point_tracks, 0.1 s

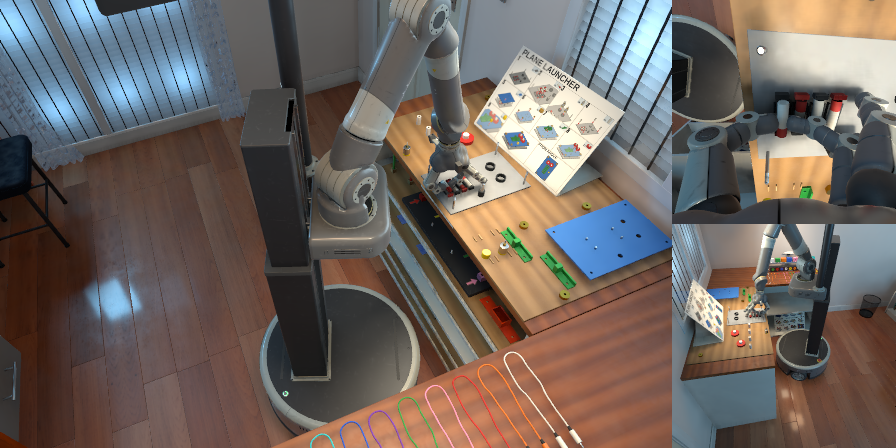R 352 -117 1562, 14 62 77, 92 -38 13, 8, tips 0 -19 158, 30 100 174, 0 13 160, -30 111 168. Base. Camera 1955, -5 -65 -76
0: (447.5, 158.6, 1.470)
1: (442.4, 187.7, 1.560)
2: (450.3, 184.4, 1.564)
3: (0.000, -0.019, 0.158)
4: (0.030, 0.100, 0.174)
5: (0.000, 0.013, 0.160)
6: (-0.030, 0.111, 0.168)
base: (0.000, 0.000, 0.000)

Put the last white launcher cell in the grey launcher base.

0: (447.5, 158.9, 1.471)
1: (442.6, 187.8, 1.561)
2: (450.0, 184.7, 1.565)
6: (-0.030, 0.112, 0.168)
